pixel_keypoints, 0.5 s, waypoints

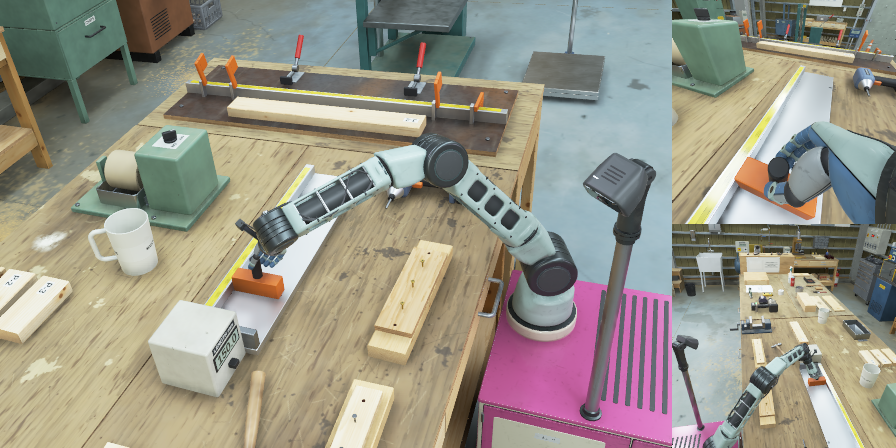R -198 92 1755, -50 68 54, 36 -41 84, 26, tips 13 19 105, 18 57 106, 3 57 106, -10 56 102, -23 53 92. Camera 2076, -9 -80 -60

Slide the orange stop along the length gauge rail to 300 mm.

R441506500417558505422552495t502528490i499483495m500491497r500493500l500498500
